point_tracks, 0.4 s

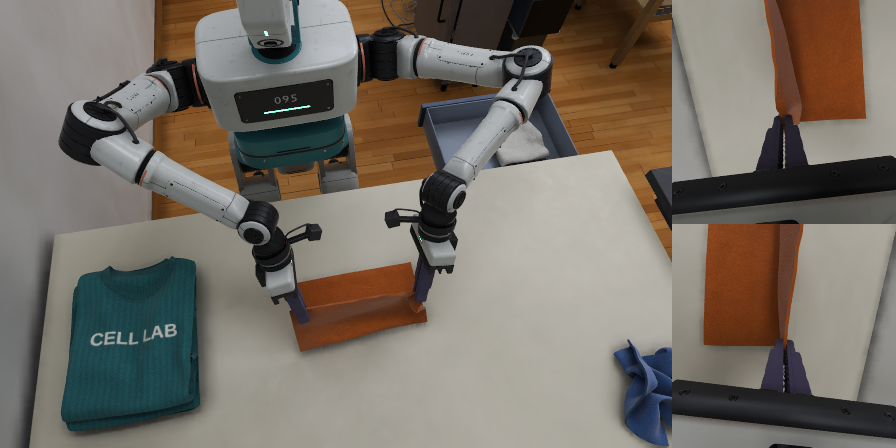R -68 189 979, 25 74 63, 14 61 -78, 3. L 176 147 993, -5 79 61, -15 -61 78, 4. Base. Camera 1871, -2 -46 -89
0: (283.4, 275.3, 0.904)
1: (301.5, 309.7, 0.988)
2: (302.5, 318.3, 0.970)
10: (428.9, 249.8, 0.919)
11: (417.2, 288.5, 1.002)
12: (420.5, 296.9, 0.984)
base: (0.000, 0.000, 0.000)

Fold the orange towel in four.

0: (282.5, 262.6, 0.943)
1: (300.1, 301.7, 1.017)
2: (300.8, 308.0, 1.000)
10: (421.2, 238.7, 0.959)
11: (411.9, 280.6, 1.034)
12: (415.2, 288.3, 1.012)
